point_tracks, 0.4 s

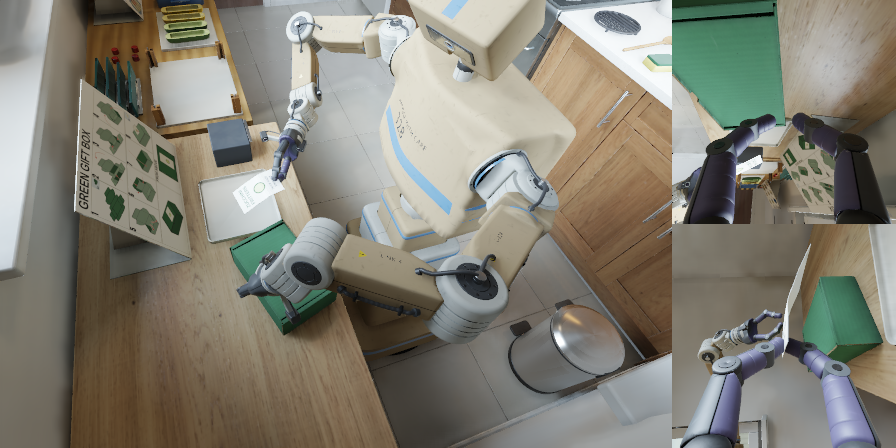R -148 -114 913, -24 83 -51, 0 53 85, 0, tips 0 -6 145, 0 5 146. L -153 114 755, -38 18 91, -80 43 -42, 16, tips 0 17 146, 0 -16 146. Base. Camera 1608, 7 -57 -82
0: (289.6, 142.0, 0.975)
1: (274.2, 174.3, 0.905)
2: (275.3, 179.4, 0.922)
3: (0.000, -0.006, 0.145)
4: (0.000, 0.005, 0.146)
10: (273.1, 276.2, 0.646)
11: (251.8, 283.5, 0.748)
12: (267.5, 274.7, 0.763)
13: (0.000, 0.017, 0.146)
14: (0.000, -0.016, 0.146)
base: (0.000, 0.000, 0.000)

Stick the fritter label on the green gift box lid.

0: (294.7, 166.0, 0.932)
1: (281.6, 202.9, 0.863)
2: (282.8, 207.6, 0.881)
3: (0.000, 0.013, 0.134)
4: (0.000, -0.023, 0.128)
10: (273.0, 276.4, 0.646)
11: (251.7, 283.7, 0.747)
12: (267.5, 274.8, 0.763)
14: (0.000, -0.016, 0.147)
